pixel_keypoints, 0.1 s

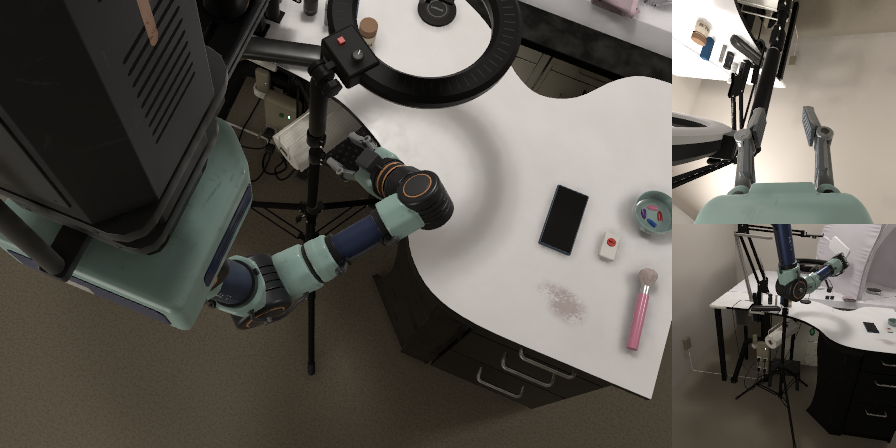R 19 -129 1304, -52 -39 75, -64 76 -5, 48. Base. Camera 2230, 6 -33 -94

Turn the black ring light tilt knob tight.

R550434496523364484493395474
